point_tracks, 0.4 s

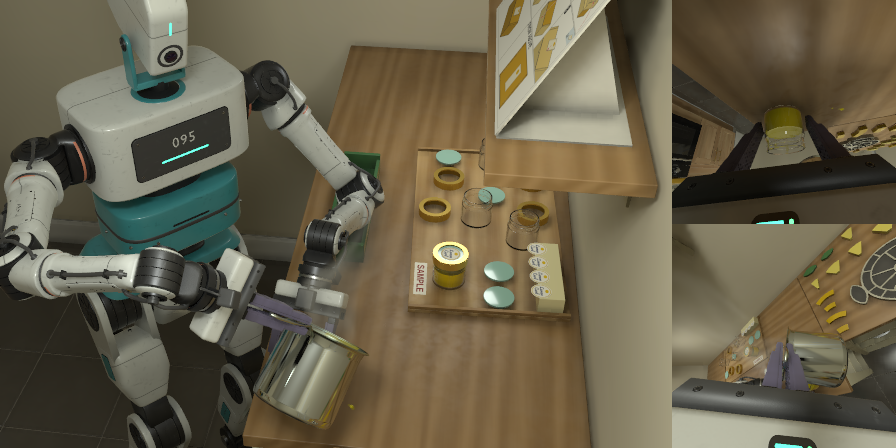R -56 151 1427, 71 32 62, -42 91 1, 6. L -77 276 1701, -21 97 -9, 95 19 -24, 78. Base. Camera 1290, -1 -79 -61
0: (237.6, 300.3, 1.352)
1: (302.2, 314.2, 1.427)
2: (295.0, 329.5, 1.427)
10: (307.2, 310.1, 1.713)
11: (318.5, 381.0, 1.689)
12: (267.6, 368.8, 1.713)
base: (0.000, 0.000, 0.000)

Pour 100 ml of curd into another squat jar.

0: (236.4, 298.9, 1.351)
1: (300.6, 313.9, 1.425)
2: (295.1, 325.8, 1.426)
10: (308.3, 299.3, 1.711)
11: (319.7, 370.1, 1.687)
12: (268.7, 358.1, 1.711)
